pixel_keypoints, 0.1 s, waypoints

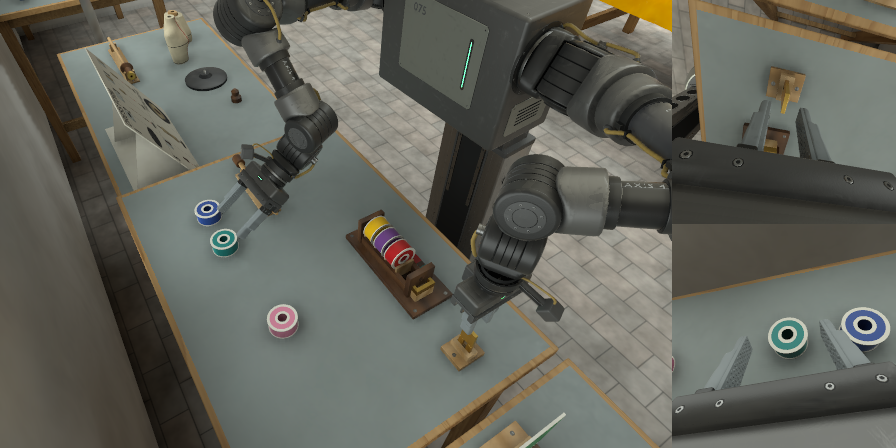R -217 -9 979, -68 72 9, -58 -61 55, 80. L 233 159 766, 0 66 75, -85 40 -34, 30. Camera 795, 0 -67 -75

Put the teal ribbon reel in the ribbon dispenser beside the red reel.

R433436503406519503386476503 L657581499
